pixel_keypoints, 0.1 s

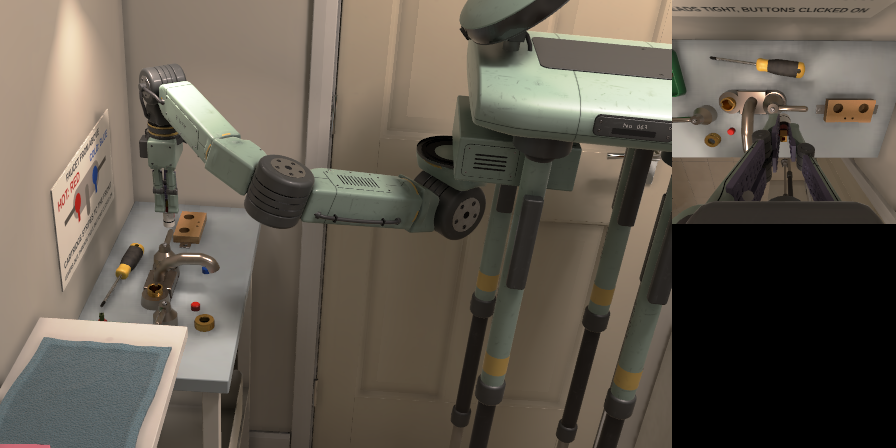R -333 -44 1663, -6 87 49, 2 -49 87, 10. Camera 954, 6 -87 -49

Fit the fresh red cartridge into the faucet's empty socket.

R322404466324493469326485464
